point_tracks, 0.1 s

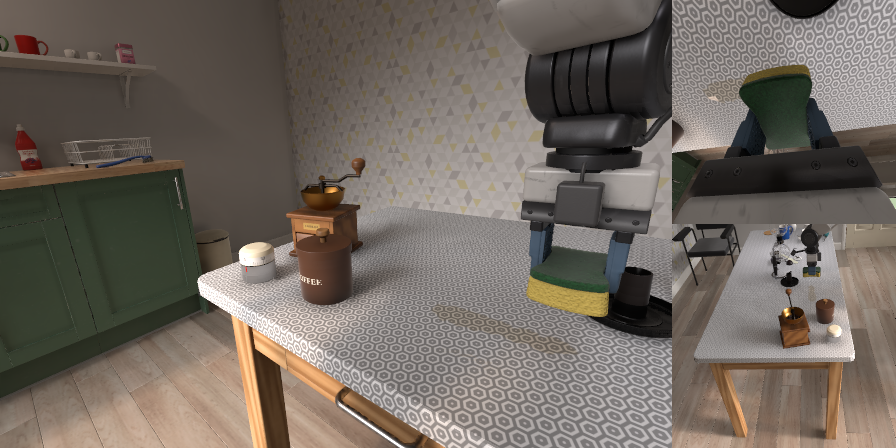R 245 44 332, 6 96 27, 72 14 -68, 49. Camera 249, -6 -96 -27
0: (591.2, 146.5, 0.299)
1: (535.3, 258.9, 0.355)
2: (617.8, 274.6, 0.308)

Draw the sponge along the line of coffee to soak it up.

0: (591.2, 146.1, 0.299)
1: (536.1, 258.8, 0.354)
2: (616.6, 274.1, 0.309)
